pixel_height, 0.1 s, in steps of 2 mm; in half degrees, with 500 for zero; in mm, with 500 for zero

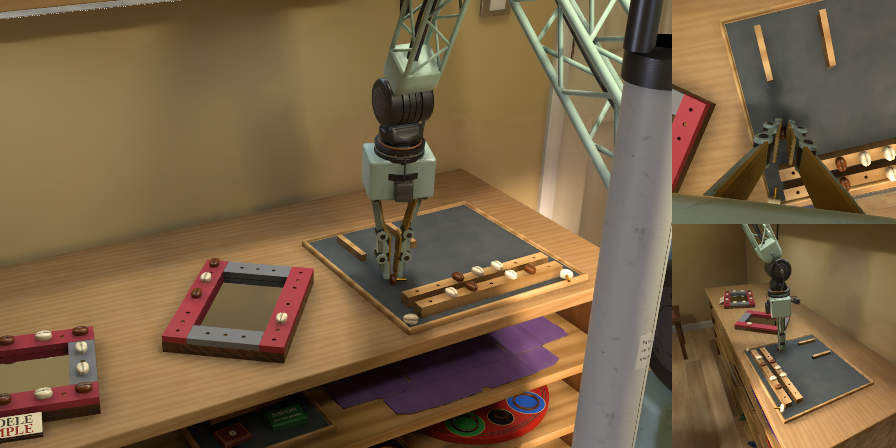R 114 857 1617, -1 100 9, 99 0 15, 11. Camera 1681, 0 43 90, 100 -1 0

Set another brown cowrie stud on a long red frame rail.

R391263412500500500510
